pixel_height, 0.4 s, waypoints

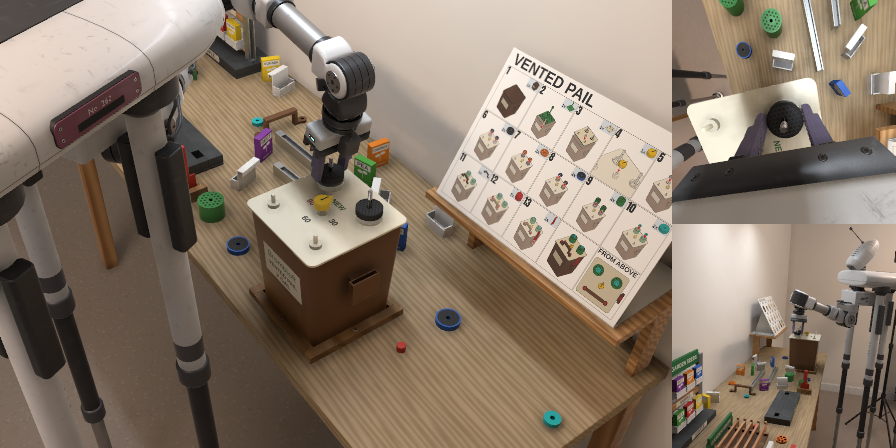R 1 843 1135, -14 97 19, 81 0 59, 48. Base. Camera 1117, 1 65 76, 100 -1 0

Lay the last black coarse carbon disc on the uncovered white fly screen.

R329170267500500500512
